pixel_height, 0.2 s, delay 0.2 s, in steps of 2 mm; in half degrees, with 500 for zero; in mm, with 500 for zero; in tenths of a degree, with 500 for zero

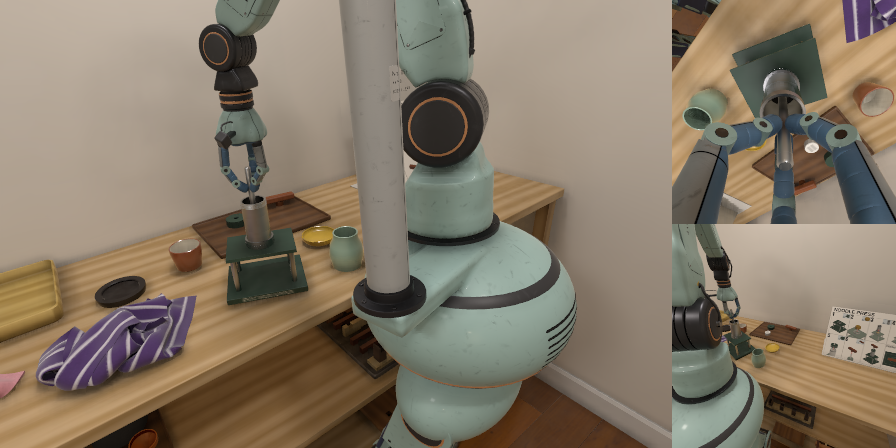R -191 265 748, -3 100 3, -80 -4 60, 6, tips 0 -11 146, 9 5 147, -11 6 147. Base. Camera 1300, -3 44 90, 100 7 0

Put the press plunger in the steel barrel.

R248182519500500500512t500491500i508505500m493504500 B500500500
